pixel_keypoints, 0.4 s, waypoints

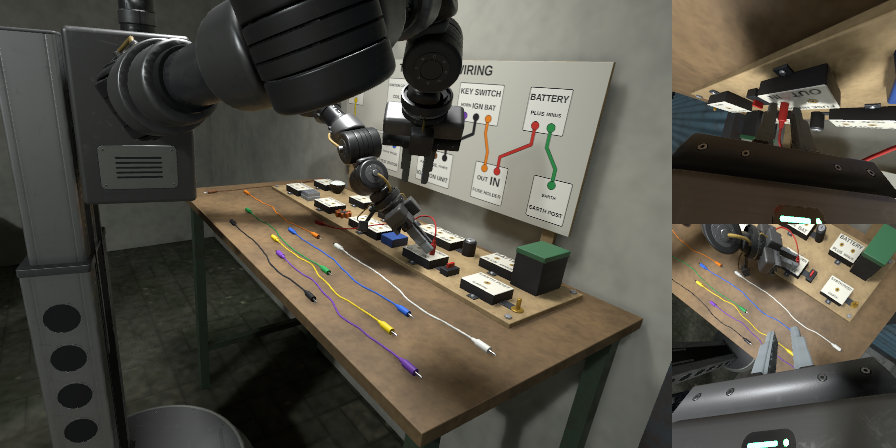R 130 -82 693, 4 63 77, 98 11 -14, 20. L 212 49 990, 66 74 10, 22 -32 92, 20. Base. Camera 415, 6 -94 -33

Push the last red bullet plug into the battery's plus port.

R555357703532426676552428689 L526392485555453492558454496 B500500500
